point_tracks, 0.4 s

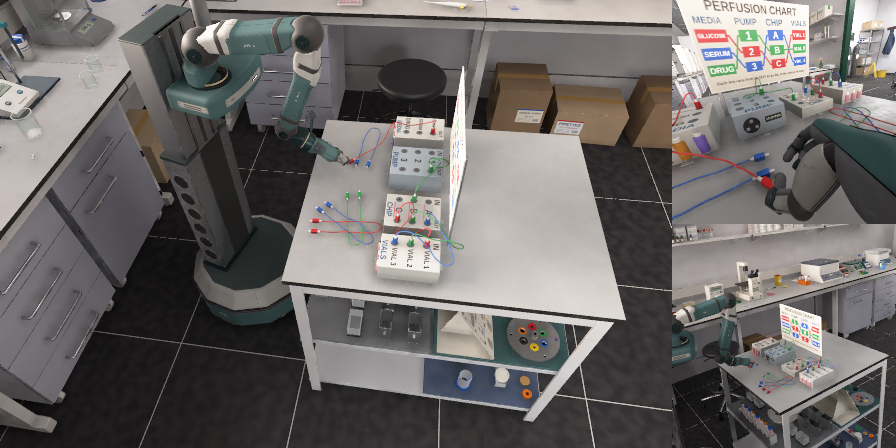R 33 -239 1685, 63 12 76, 56 61 -56, 10, tips 17 29 106, 17 65 108, 6 43 74. Base. Camera 1173, -5 -65 -76
0: (322.4, 147.7, 1.593)
1: (342.0, 153.7, 1.693)
2: (346.8, 158.2, 1.676)
3: (0.017, 0.029, 0.106)
4: (0.017, 0.065, 0.108)
5: (0.006, 0.043, 0.074)
base: (0.000, 0.000, 0.000)

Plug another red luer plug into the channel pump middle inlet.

0: (324.2, 150.3, 1.606)
1: (343.0, 156.0, 1.707)
2: (348.0, 160.5, 1.691)
3: (0.017, 0.028, 0.106)
5: (0.006, 0.043, 0.075)
